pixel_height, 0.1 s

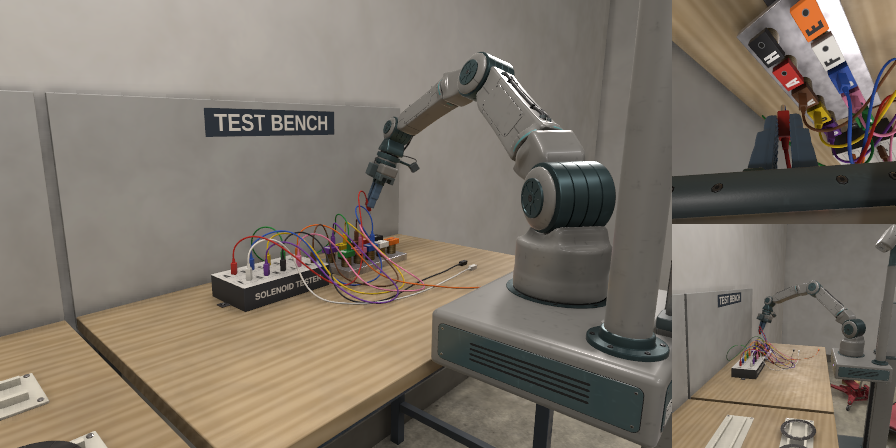R 100 208 1341, -36 93 -3, 23 6 -97, 11. Base. Camera 377, 0 20 98, 100 1 0

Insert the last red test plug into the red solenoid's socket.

R369214134492505518489
